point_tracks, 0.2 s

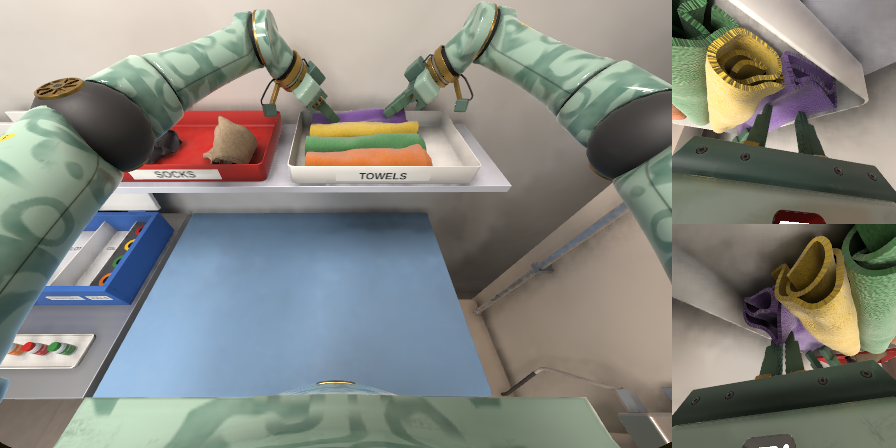R 134 -279 550, -58 22 78, -36 80 -49, 6. L -13 -271 555, 58 24 78, -42 -74 53, 33. Base. Head 0 50. Camera 1475, 0 -64 -77
0: (434.7, 72.8, 0.456)
1: (390.6, 106.5, 0.557)
2: (388.1, 112.3, 0.544)
10: (294.8, 77.3, 0.461)
11: (325.4, 108.4, 0.569)
12: (334.1, 118.6, 0.540)
base: (0.000, 0.000, 0.000)
head: (-0.001, 0.873)

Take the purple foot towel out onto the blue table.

0: (434.8, 72.8, 0.456)
1: (390.7, 106.4, 0.557)
2: (388.1, 112.4, 0.544)
10: (294.8, 81.0, 0.466)
11: (324.6, 111.9, 0.574)
12: (334.0, 121.5, 0.544)
